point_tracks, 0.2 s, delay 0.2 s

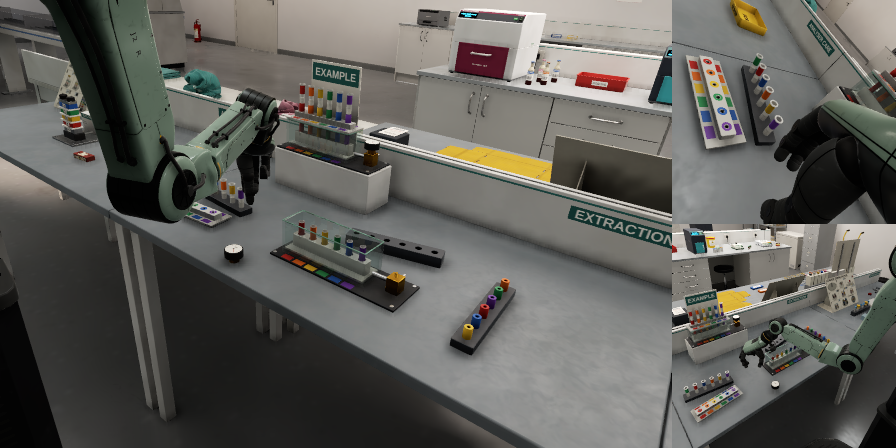R -210 -80 1159, -6 89 45, -14 -45 88, 47, tips 19 22 149, 31 89 150, 8 88 150, -13 49 80. Base. Camera 587, 5 -89 -45
0: (247.8, 143.0, 1.105)
1: (248.9, 195.9, 1.129)
2: (249.3, 185.3, 1.188)
3: (0.019, 0.022, 0.149)
4: (0.031, 0.089, 0.150)
5: (0.008, 0.088, 0.150)
6: (-0.013, 0.049, 0.080)
base: (0.000, 0.000, 0.000)

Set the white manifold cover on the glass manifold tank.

0: (215.3, 137.9, 1.154)
1: (213.7, 188.2, 1.181)
2: (222.6, 179.1, 1.236)
3: (0.019, 0.025, 0.149)
4: (0.031, 0.087, 0.150)
5: (0.009, 0.088, 0.150)
6: (-0.013, 0.049, 0.081)
